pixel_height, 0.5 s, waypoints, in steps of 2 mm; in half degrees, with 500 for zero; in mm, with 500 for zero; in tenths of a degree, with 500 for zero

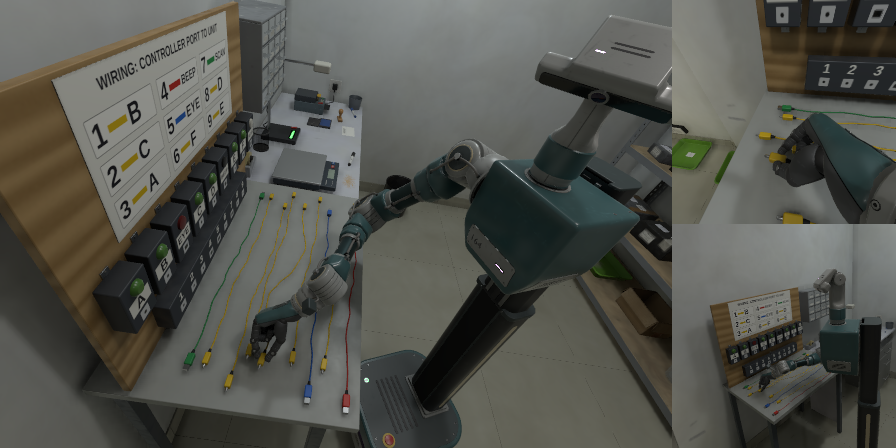R -62 730 361, -13 80 -58, -97 0 23, 2, tips 15 33 124, 16 57 126, 7 44 65, -10 41 58, -21 40 53. Base. Camera 1562, 10 65 76, 99 -15 0

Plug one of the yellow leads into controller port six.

R258312422504543501498t501514495i503486494m500501498r499502498l500502498 B500500500
